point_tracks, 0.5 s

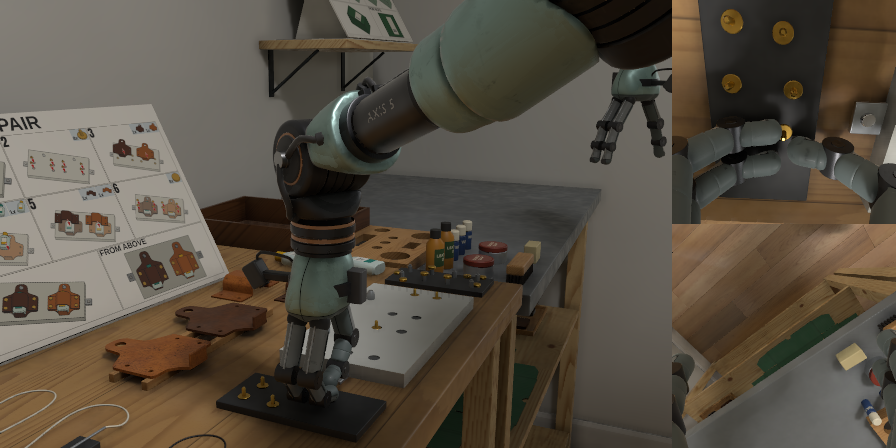R 503 -123 1193, 1 98 22, -87 11 -48, 126, tips 0 -75 146, 12 74 147, -12 74 147. L -12 167 684, 0 98 22, 43 -20 88, 3, tips 0 11 129, 12 -10 131, -12 -9 131. Base. Camera 326, 0 -97 -22
0: (636.3, 78.9, 1.166)
1: (657.9, 148.1, 1.228)
2: (600.3, 153.6, 1.158)
3: (0.000, -0.075, 0.146)
4: (0.012, 0.074, 0.147)
5: (-0.012, 0.074, 0.147)
10: (322.3, 276.5, 0.657)
11: (328.2, 389.3, 0.694)
12: (317.5, 399.2, 0.674)
13: (0.000, 0.011, 0.129)
14: (0.012, -0.010, 0.131)
15: (-0.012, -0.009, 0.131)
base: (0.000, 0.000, 0.000)

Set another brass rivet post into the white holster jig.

0: (636.5, 78.9, 1.166)
1: (658.0, 148.1, 1.228)
2: (600.4, 153.6, 1.158)
10: (322.3, 279.9, 0.658)
11: (327.4, 393.2, 0.693)
12: (318.1, 401.8, 0.675)
13: (0.000, 0.006, 0.129)
14: (0.012, -0.005, 0.130)
15: (-0.012, -0.004, 0.131)
